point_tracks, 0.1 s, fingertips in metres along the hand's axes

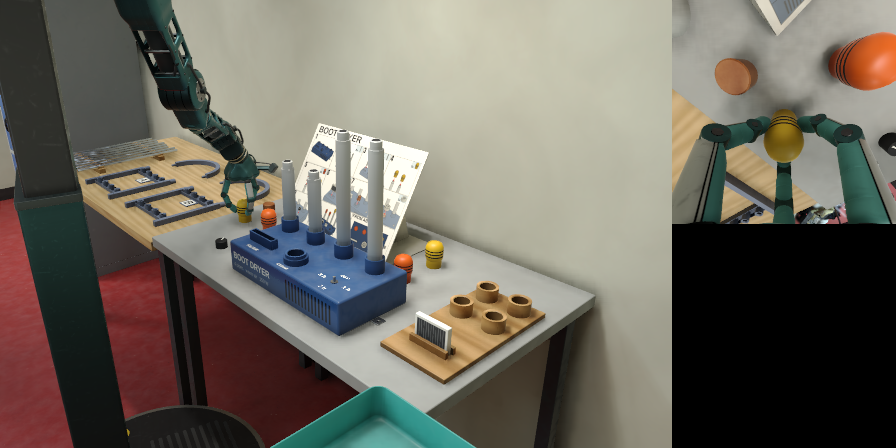R -266 -48 1728, 1 92 39, -50 35 -79, 36, tips 0 -26 152, 23 13 152, -23 13 152. Base. Camera 676, -1 -92 -39
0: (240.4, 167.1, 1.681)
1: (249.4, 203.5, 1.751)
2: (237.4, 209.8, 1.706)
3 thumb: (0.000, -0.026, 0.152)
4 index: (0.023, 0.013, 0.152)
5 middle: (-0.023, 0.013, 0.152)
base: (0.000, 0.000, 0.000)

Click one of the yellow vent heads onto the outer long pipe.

0: (240.9, 157.7, 1.667)
1: (249.0, 195.7, 1.729)
2: (239.8, 200.0, 1.698)
3 thumb: (0.000, 0.001, 0.138)
4 index: (-0.011, -0.006, 0.130)
5 middle: (0.009, -0.005, 0.131)
